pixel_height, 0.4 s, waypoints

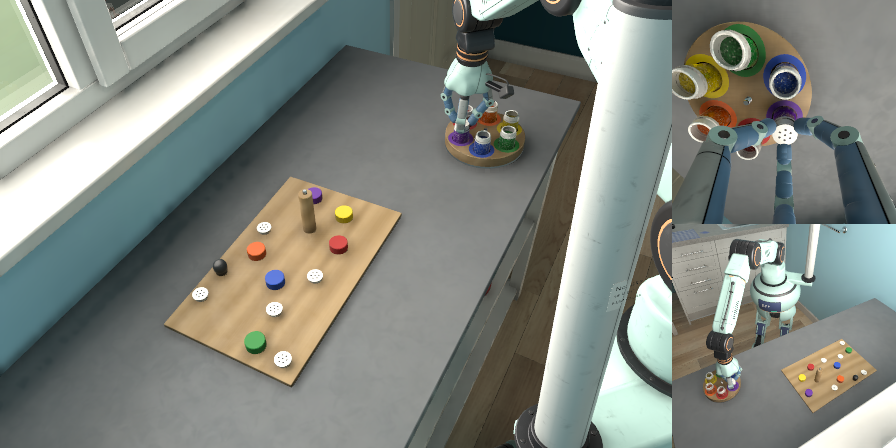R 220 779 1035, -1 100 2, -98 -1 -22, 24, tips 0 -19 146, 18 11 146, -18 10 146. Base. Camera 854, -5 72 69, 100 6 0

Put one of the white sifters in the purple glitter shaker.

R462120074500500500507t500495501i504502500m496502500 B500500500
